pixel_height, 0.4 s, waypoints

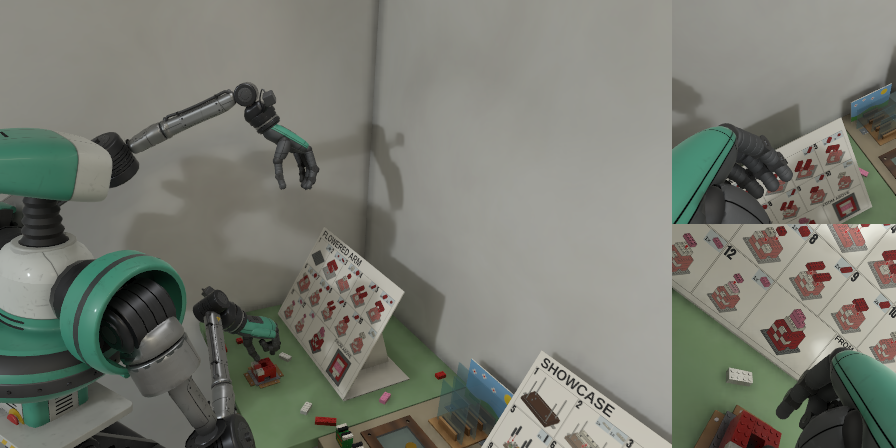R -150 811 1105, 12 99 7, 87 -14 47, 14, tips 15 26 125, 15 66 126, 6 43 74, -10 40 66, -21 39 59. L -79 378 1146, 5 94 -35, -91 -10 -40, 45, tips 15 -17 124, 21 -77 125, 4 -77 125, -13 -77 122, -28 -80 109. Base. Camera 878, 1 38 92, 100 -3 0

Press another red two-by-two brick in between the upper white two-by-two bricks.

R259354063468500492486t501520494i503483494m500500498r500500498l500500499 L294183500500500500501t500500500i500500500m500500500l500500500 B500500500
